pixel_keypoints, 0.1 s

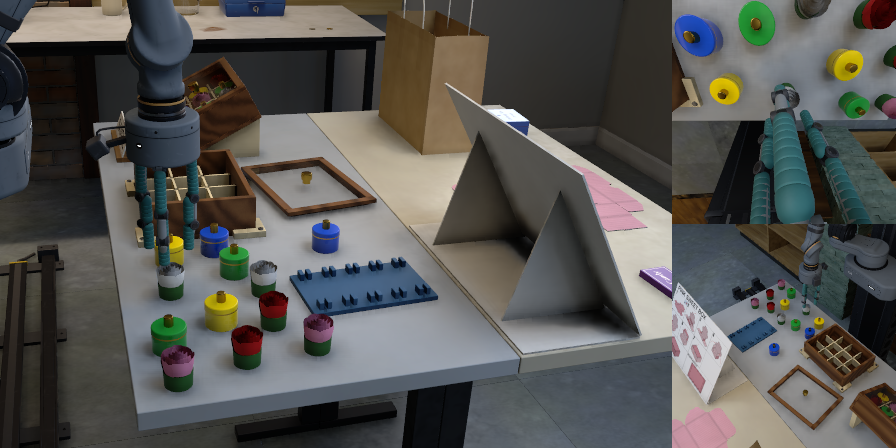R -246 30 1213, -5 90 43, 89 24 -40, 51. Base. Camera 1435, 5 -90 -42

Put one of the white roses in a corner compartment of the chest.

R329421498312527497351544497
